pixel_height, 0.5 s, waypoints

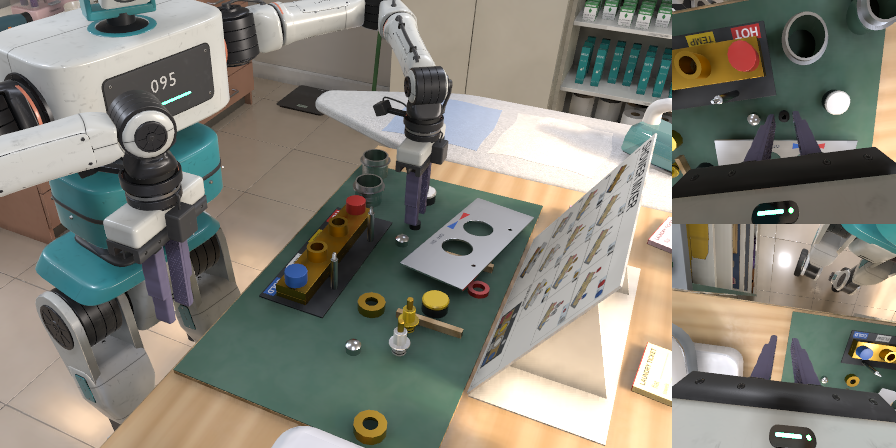R -209 589 658, 0 100 0, 44 0 90, 26. L 154 718 1063, 0 100 0, 44 0 90, 33. Base. Camera 762, 0 57 82, 100 0 0

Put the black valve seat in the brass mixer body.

R173303172 L415218028500500500500 B500500500
